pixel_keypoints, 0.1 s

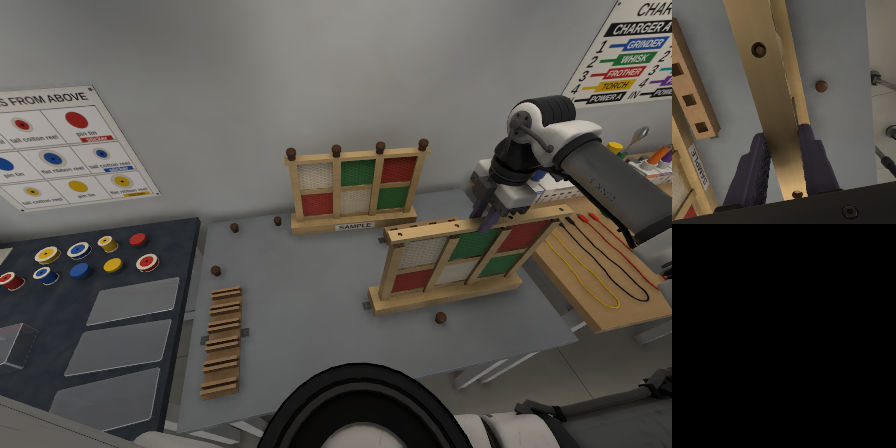R 305 -6 576, 0 67 74, 19 73 -66, 25. Base. Head 14 48. Camera 1454, 0 -67 -74

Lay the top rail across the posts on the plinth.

R666436520638495503642506531 B500500500
